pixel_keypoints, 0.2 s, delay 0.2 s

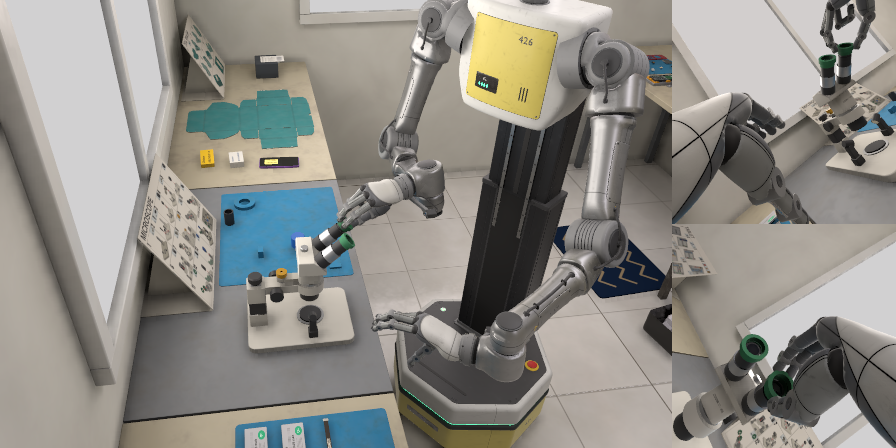R 31 -4 1439, -75 58 31, -49 -18 -85, 31, tips 14 25 134, 27 71 136, 7 74 135, -11 46 60. L 133 252 1289, -70 37 61, 61 75 24, 104, tips 9 10 133, 25 -112 135, 6 -113 135, -11 -113 131. Base. Camera 1891, 1 -81 -59

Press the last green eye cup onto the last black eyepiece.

R548455502513501497506496506t504534488i496481494m499483494r500500500 L604649500576700500543641500t500500500m500500500 B500500500
